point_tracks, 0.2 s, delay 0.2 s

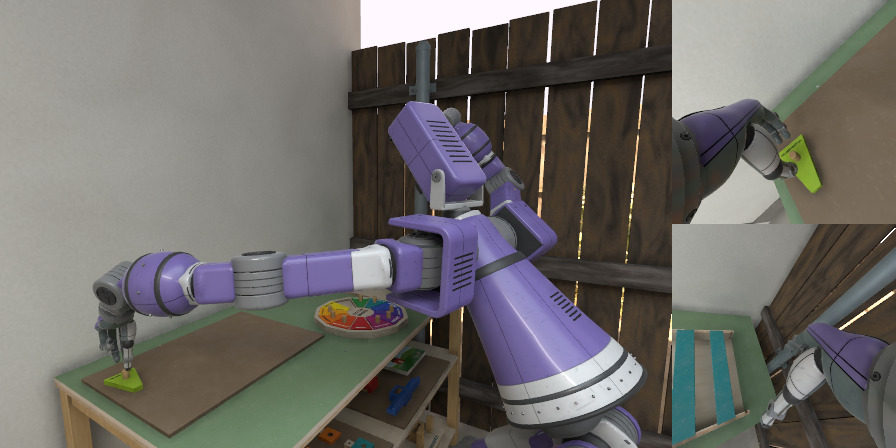R 351 -176 1405, 2 99 14, -21 -14 97, 96, tips 15 -12 123, 21 106 124, 4 106 125, -13 107 122. L -466 297 823, 2 99 14, 69 9 -72, 38, tips 14 -20 125, 24 -73 125, 6 -73 125, -10 -40 66. Base. Camera 469, -2 -99 -14
0: (428.8, 143.6, 1.388)
1: (435.6, 176.4, 1.349)
2: (421.6, 175.9, 1.461)
3: (0.015, -0.012, 0.123)
4: (0.021, 0.106, 0.124)
5: (0.004, 0.106, 0.125)
6: (-0.013, 0.107, 0.122)
10: (117.6, 305.7, 0.806)
11: (127.2, 362.6, 0.802)
12: (119.6, 353.5, 0.844)
13: (0.014, -0.020, 0.125)
14: (0.024, -0.073, 0.125)
15: (0.006, -0.073, 0.125)
16: (-0.010, -0.040, 0.066)
base: (0.000, 0.000, 0.000)

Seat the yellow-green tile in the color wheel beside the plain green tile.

0: (428.8, 143.6, 1.388)
1: (435.6, 176.4, 1.349)
2: (421.5, 175.9, 1.461)
10: (118.2, 307.6, 0.808)
11: (127.8, 364.3, 0.804)
12: (120.3, 355.2, 0.845)
13: (0.015, -0.022, 0.125)
14: (0.024, -0.072, 0.125)
15: (0.006, -0.072, 0.125)
